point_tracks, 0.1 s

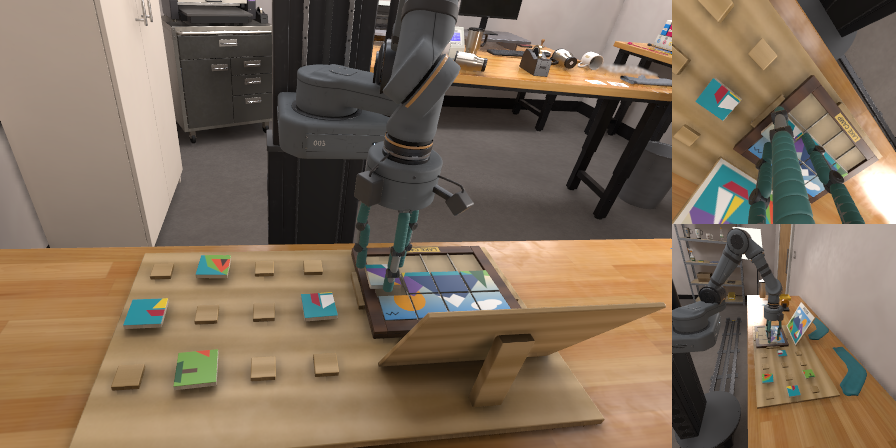R 76 69 660, -9 82 56, -13 -57 81, 59. Base. Camera 483, 8 -82 -56
0: (394.9, 202.8, 0.592)
1: (388.1, 282.8, 0.628)
2: (377.1, 250.7, 0.692)
base: (0.000, 0.000, 0.000)

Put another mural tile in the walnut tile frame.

0: (401.6, 205.3, 0.599)
1: (394.0, 281.9, 0.639)
2: (384.1, 254.3, 0.695)
